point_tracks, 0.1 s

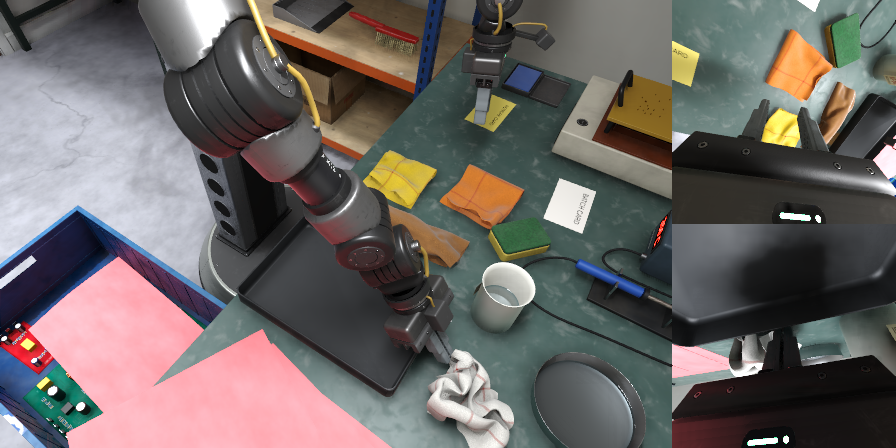R 169 202 742, 47 76 44, 57 -65 50, 2. L 275 -212 889, 6 76 64, -36 62 -70, 40. Base. Camera 741, 0 -61 -79
0: (411.9, 298.9, 0.689)
1: (439.3, 357.2, 0.737)
2: (445.7, 346.1, 0.748)
10: (490.7, 46.3, 0.812)
11: (478.7, 117.8, 0.868)
12: (483.3, 103.3, 0.910)
base: (0.000, 0.000, 0.000)

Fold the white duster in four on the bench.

0: (410.9, 295.0, 0.680)
1: (438.3, 353.4, 0.729)
2: (444.1, 343.3, 0.739)
10: (490.8, 46.2, 0.812)
11: (478.9, 117.7, 0.868)
12: (483.4, 103.2, 0.910)
